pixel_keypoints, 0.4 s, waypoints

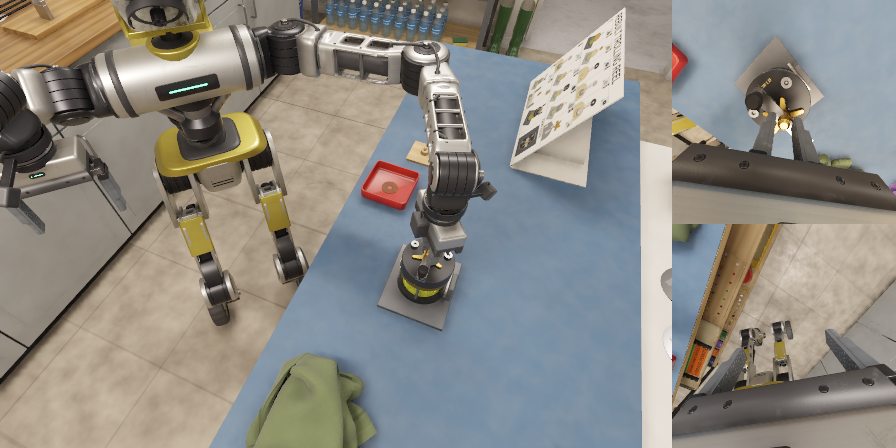R -398 -17 633, 2 61 79, -93 30 -21, 110. L 176 53 762, 2 60 80, 18 78 -60, 23. Base. Camera 793, -2 -61 -79

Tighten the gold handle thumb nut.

L604481500597555500589527500 B500500500
